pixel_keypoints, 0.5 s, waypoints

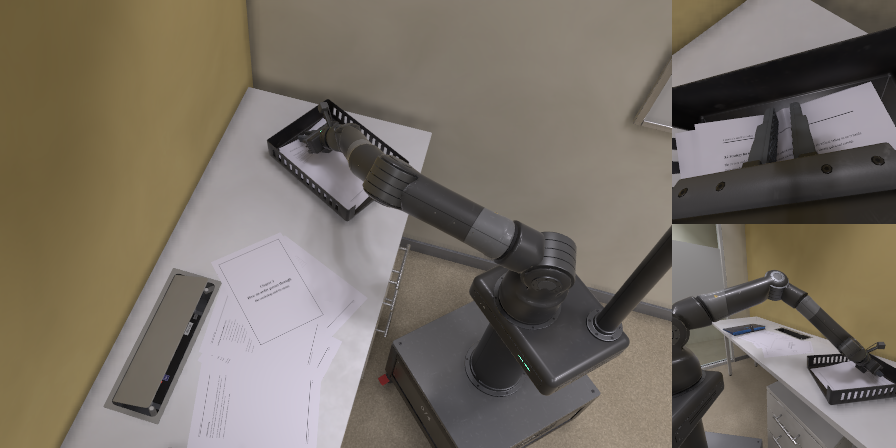R -94 -267 2072, -59 -13 80, 70 -57 42, 17. Camera 1599, 4 -55 -83

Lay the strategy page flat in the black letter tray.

R491371502463376500474364503
